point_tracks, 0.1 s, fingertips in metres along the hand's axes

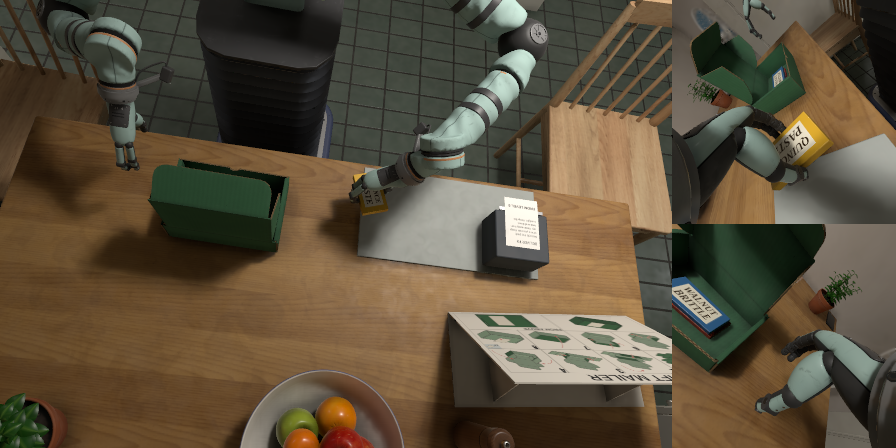R -387 -151 907, -11 26 96, -14 95 -28, 68, tips 13 -1 104, 18 80 106, 3 79 105. L 74 -66 981, -11 34 93, 97 -19 18, 52, tips 12 -8 105, 18 -72 106, 3 -72 106. Base. Camera 977, 12 -34 -93
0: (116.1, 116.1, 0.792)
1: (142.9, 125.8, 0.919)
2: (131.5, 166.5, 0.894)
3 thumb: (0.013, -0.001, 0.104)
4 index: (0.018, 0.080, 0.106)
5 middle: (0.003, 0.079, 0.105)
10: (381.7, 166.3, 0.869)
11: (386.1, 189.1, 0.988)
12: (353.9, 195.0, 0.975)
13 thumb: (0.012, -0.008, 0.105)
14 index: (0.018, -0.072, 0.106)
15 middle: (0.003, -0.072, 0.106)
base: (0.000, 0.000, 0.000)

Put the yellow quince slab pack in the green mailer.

0: (116.0, 116.4, 0.791)
1: (142.9, 126.0, 0.919)
2: (131.4, 166.8, 0.894)
10: (355.5, 157.7, 0.859)
11: (358.1, 180.0, 0.978)
12: (334.3, 189.4, 0.964)
13 thumb: (0.014, -0.024, 0.103)
14 index: (0.017, -0.061, 0.105)
15 middle: (0.003, -0.067, 0.104)
